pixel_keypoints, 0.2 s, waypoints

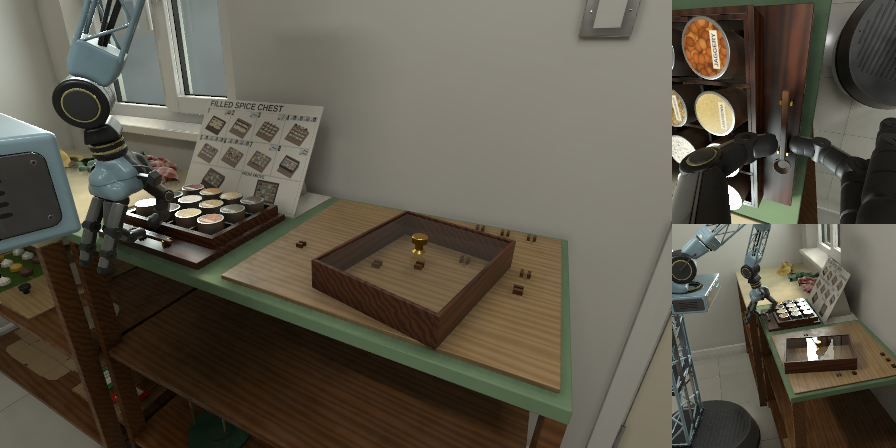R -395 15 806, 10 82 57, -46 55 -70, 13, tips 0 -19 157, 30 122 160, 0 17 160, -30 119 161. Base. Camera 381, 0 -92 -40

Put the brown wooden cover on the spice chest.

R283415479313488479303498484t500500500i500502498m500500500r500505496
